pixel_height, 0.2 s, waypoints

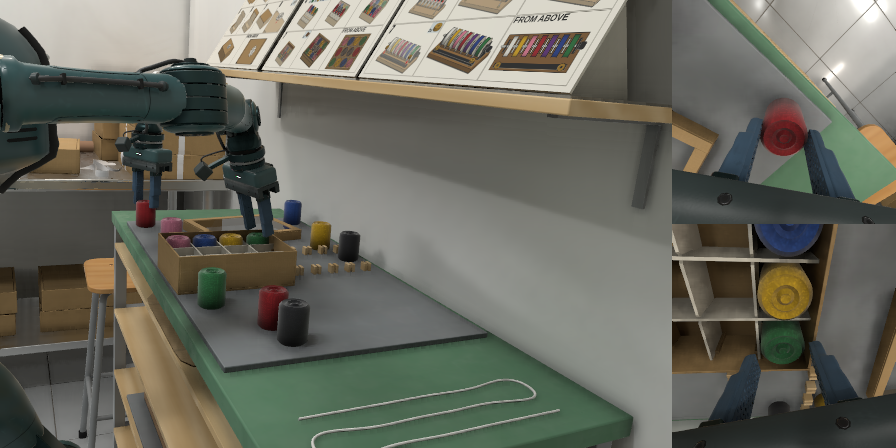R -123 282 1159, 19 96 18, -67 -1 74, 48. L -403 301 1391, -1 100 0, -84 -1 55, 41. Base. Camera 369, 2 22 97, 100 -9 0

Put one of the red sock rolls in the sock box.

R258219100 L145193083500500500490
